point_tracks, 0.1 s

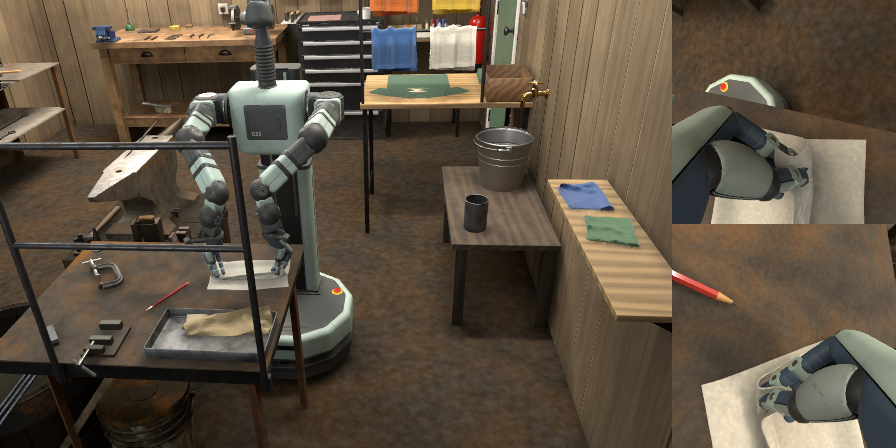R -373 155 1811, 26 96 6, -40 5 92, 0, tips 13 35 105, 18 41 105, 5 39 105, -11 39 102. L -177 148 1805, -23 97 9, -54 -5 -84, 0, tips 13 -35 105, 18 -41 105, 2 -37 105, -11 -38 102. Base. Camera 1724, -4 -88 -47
0: (204.2, 235.9, 1.803)
1: (215.6, 273.1, 1.801)
2: (214.3, 272.9, 1.820)
3: (0.013, 0.035, 0.105)
4: (0.018, 0.041, 0.105)
5: (0.005, 0.039, 0.105)
6: (-0.011, 0.039, 0.102)
10: (286.6, 233.2, 1.794)
11: (275.8, 270.7, 1.796)
12: (279.8, 270.6, 1.813)
13: (0.013, -0.035, 0.105)
14: (0.018, -0.041, 0.105)
15: (0.002, -0.037, 0.105)
16: (-0.011, -0.038, 0.102)
base: (0.000, 0.000, 0.000)

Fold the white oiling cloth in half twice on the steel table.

0: (203.7, 236.4, 1.800)
1: (215.1, 273.7, 1.798)
2: (213.8, 273.5, 1.817)
3: (0.016, 0.058, 0.094)
4: (0.016, 0.029, 0.099)
5: (0.004, 0.035, 0.102)
6: (-0.011, 0.041, 0.102)
10: (286.4, 233.4, 1.792)
11: (275.6, 270.9, 1.795)
12: (279.7, 270.8, 1.812)
13: (0.016, -0.057, 0.095)
14: (0.016, -0.030, 0.100)
15: (0.003, -0.034, 0.102)
16: (-0.011, -0.040, 0.103)
